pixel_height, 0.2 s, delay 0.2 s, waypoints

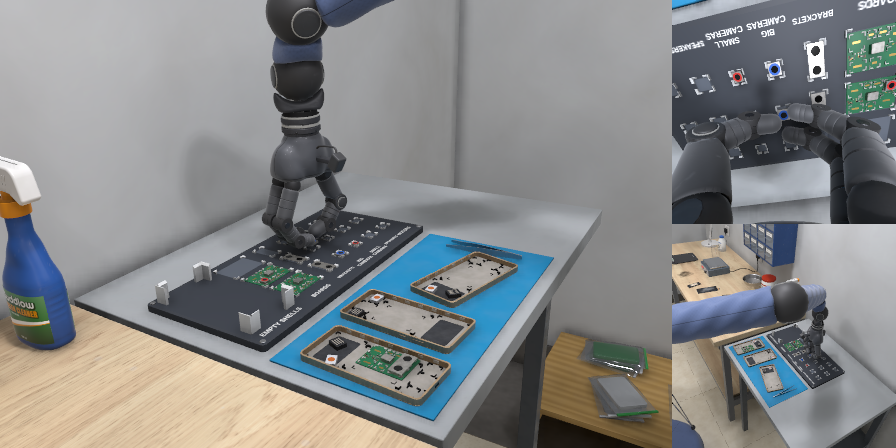R -59 382 917, 1 100 0, -74 1 -67, 3, tips 0 -14 158, 15 13 161, -15 9 159. Base. Camera 407, -1 36 93, 100 4 0

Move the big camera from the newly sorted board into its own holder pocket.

R308243017500498500497t500501500i500499500m500500500 B500500500
